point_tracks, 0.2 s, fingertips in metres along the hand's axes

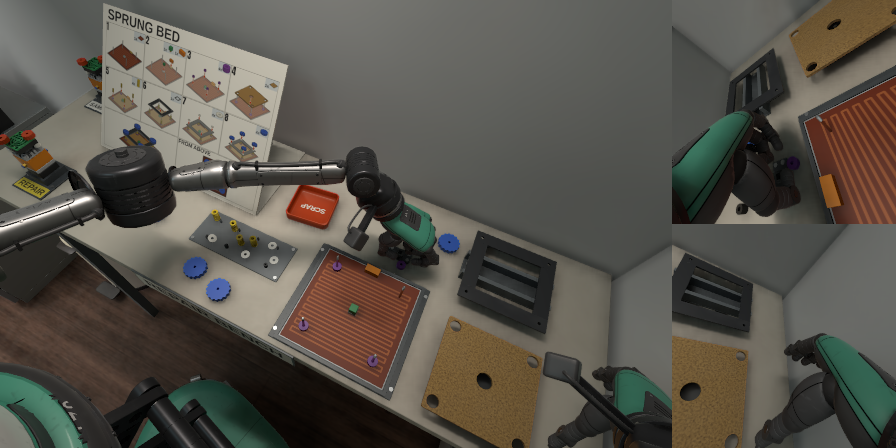R 316 236 454, -4 56 83, 78 -50 37, 96, tips 15 -12 123, 21 106 124, 4 106 125, -13 107 122, -28 104 102. L 127 70 668, -4 56 83, -96 -26 12, 14, tips 17 -27 106, 17 -68 107, 6 -44 74, -10 -40 66, -21 -39 60. Base. Camera 603, 4 -56 -83
0: (655.5, 392.6, 0.354)
1: (556.6, 440.3, 0.432)
2: (604.0, 377.3, 0.475)
3 thumb: (0.015, -0.012, 0.123)
4 index: (0.021, 0.106, 0.124)
5 middle: (0.004, 0.106, 0.125)
6 ring: (-0.013, 0.107, 0.122)
7 little: (-0.028, 0.104, 0.102)
10: (417.2, 224.7, 0.569)
11: (393.4, 257.4, 0.671)
12: (411.1, 262.3, 0.666)
13 thumb: (0.017, -0.027, 0.106)
14 index: (0.017, -0.068, 0.107)
15 middle: (0.006, -0.044, 0.074)
16 ring: (-0.010, -0.040, 0.066)
17 little: (-0.021, -0.039, 0.060)
base: (0.000, 0.000, 0.000)

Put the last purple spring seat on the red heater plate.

0: (655.6, 392.5, 0.354)
1: (556.7, 440.3, 0.432)
2: (604.1, 377.2, 0.475)
10: (414.9, 228.9, 0.580)
11: (391.8, 260.3, 0.682)
12: (409.3, 265.2, 0.678)
13 thumb: (0.017, -0.026, 0.106)
15 middle: (0.006, -0.044, 0.075)
16 ring: (-0.010, -0.040, 0.067)
